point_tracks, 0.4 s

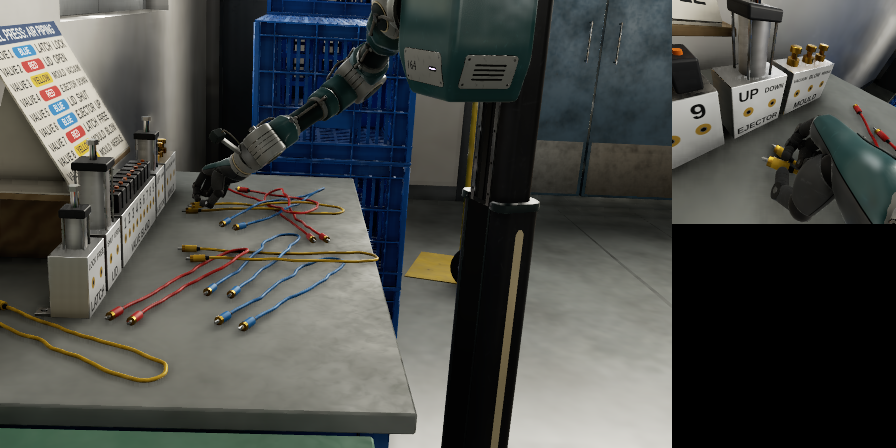R -309 -40 1744, -46 88 10, -52 -36 77, 2, tips 18 34 107, 19 58 108, 6 44 67, -10 40 60, -21 40 54. Base. Camera 492, 5 -96 -28
0: (222.1, 157.9, 1.732)
1: (200.3, 206.9, 1.736)
2: (196.6, 203.6, 1.752)
3: (0.018, 0.034, 0.107)
4: (0.019, 0.058, 0.108)
5: (0.006, 0.044, 0.067)
6: (-0.010, 0.040, 0.060)
7: (-0.021, 0.040, 0.054)
base: (0.000, 0.000, 0.000)

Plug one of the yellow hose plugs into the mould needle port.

0: (223.6, 149.5, 1.729)
1: (201.8, 198.5, 1.733)
2: (198.2, 195.6, 1.748)
3: (0.018, 0.039, 0.105)
4: (0.019, 0.054, 0.106)
5: (0.006, 0.045, 0.063)
6: (-0.010, 0.041, 0.057)
7: (-0.021, 0.041, 0.051)
